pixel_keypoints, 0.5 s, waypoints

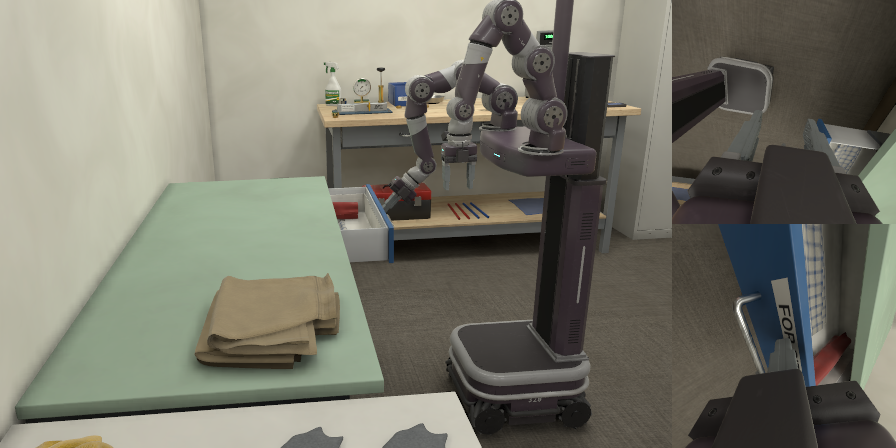R 180 -56 2211, -67 72 18, -74 -61 -27, 0. L 363 -117 1771, 4 94 33, -100 6 -6, 60. Base. Camera 759, -2 -95 -32

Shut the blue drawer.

R556440498537480499531472498 L621381500607441500633439500 B500500500
